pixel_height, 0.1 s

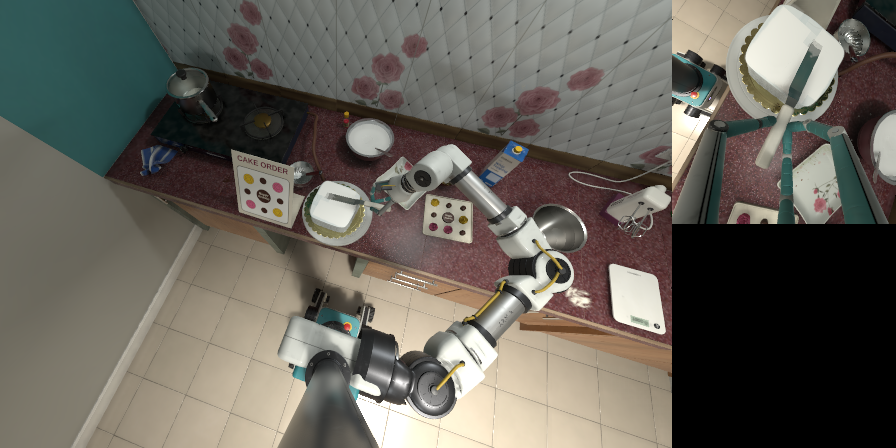R 134 796 386, -35 92 15, 33 -2 94, 11, tips 0 -19 199, 4 8 198, -3 8 198. Base. Camera 959, 0 93 36, 100 0 0

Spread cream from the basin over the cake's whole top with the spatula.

R378213163500500500563t500548477i452467464m547467464 B500500501
